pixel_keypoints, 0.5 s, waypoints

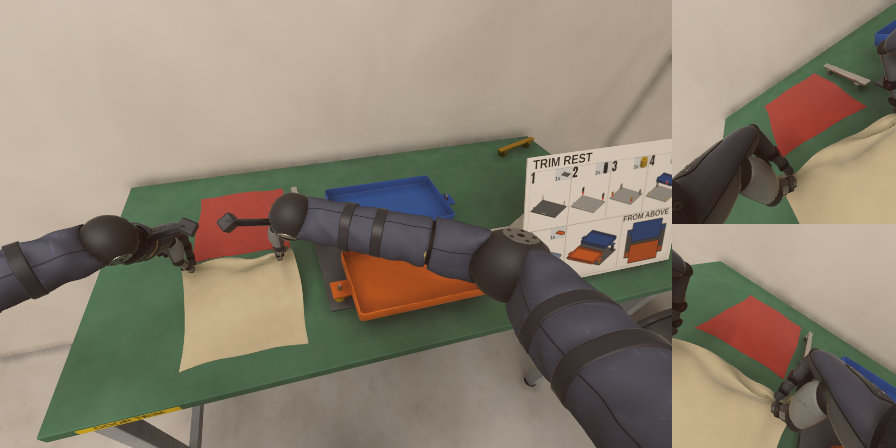R -128 56 688, -13 72 68, -20 -69 69, 0, tips 15 29 124, 18 43 123, 6 45 63, -10 43 56, -22 42 51. L -311 80 661, 12 68 72, 20 70 -69, 0, tips 15 -30 124, 18 -44 123, 6 -45 62, -10 -43 56, -22 -42 51. Base. Head 3 45. Camera 615, 0 -71 -71

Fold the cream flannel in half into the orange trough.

R434398353436481374435475369t502518495i503488494m500500501r500500500l500500500 L297420345334503364336492367t502481494i503515493m500500500r500500500l500500500 B500500500
